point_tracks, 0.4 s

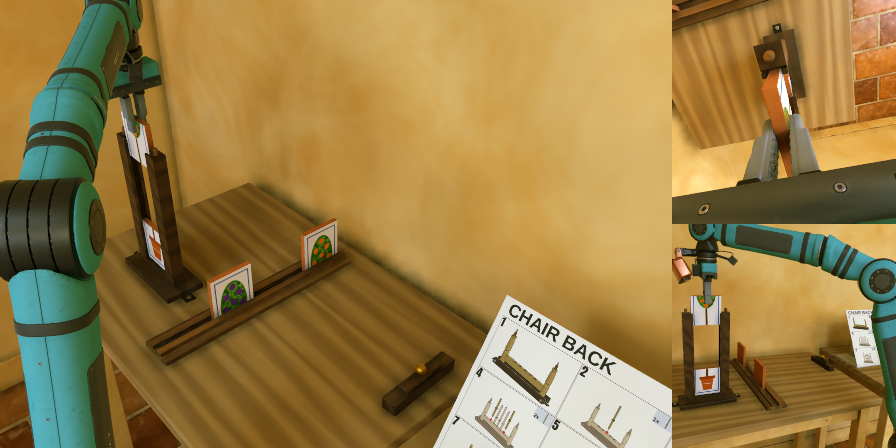R -391 -196 1282, 1 83 55, -75 37 -55, 12. Camera 911, 0 -84 -55
0: (124.6, 64.3, 1.216)
1: (143.6, 121.0, 1.291)
2: (128.7, 125.7, 1.273)

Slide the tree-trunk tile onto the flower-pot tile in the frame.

0: (112.5, 99.4, 1.227)
1: (144.5, 145.3, 1.314)
2: (136.3, 150.9, 1.306)
